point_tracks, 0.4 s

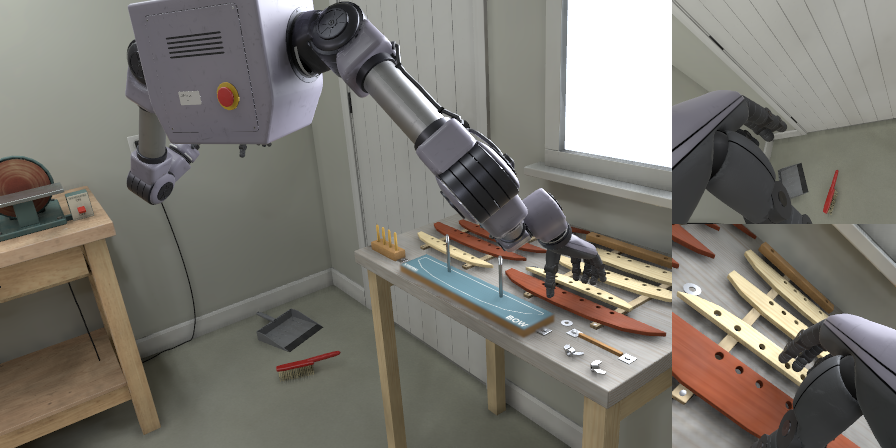R 488 127 1199, 11 93 35, 84 -28 47, 82, tips 15 -2 124, 25 95 126, 5 96 125, -15 96 122, -38 95 107. L -243 -227 1685, 13 92 37, -49 38 -78, 96, tips 15 12 123, 26 -105 124, 5 -106 125, -16 -106 122, -39 -100 104. Base. Camera 661, -13 -92 -36
0: (566.5, 230.4, 1.157)
1: (549.0, 290.8, 1.175)
2: (580.2, 275.0, 1.223)
3: (0.015, -0.002, 0.124)
4: (0.025, 0.095, 0.126)
5: (0.005, 0.096, 0.125)
6: (-0.015, 0.096, 0.122)
7: (-0.038, 0.095, 0.107)
10: (246.1, 106.8, 1.641)
11: (241.5, 152.4, 1.640)
12: (265.0, 141.7, 1.731)
13: (0.015, 0.012, 0.123)
14: (0.026, -0.105, 0.124)
15: (0.005, -0.106, 0.125)
16: (-0.016, -0.106, 0.122)
17: (-0.039, -0.100, 0.104)
base: (0.000, 0.000, 0.000)

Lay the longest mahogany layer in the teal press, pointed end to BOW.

0: (566.3, 238.0, 1.163)
1: (550.6, 297.1, 1.184)
2: (578.4, 282.8, 1.226)
3: (0.015, 0.004, 0.125)
4: (0.025, 0.089, 0.126)
5: (0.005, 0.090, 0.125)
6: (-0.015, 0.090, 0.122)
7: (-0.038, 0.094, 0.108)
10: (246.2, 106.8, 1.641)
11: (241.6, 152.4, 1.640)
12: (265.1, 141.7, 1.731)
17: (-0.040, -0.100, 0.104)
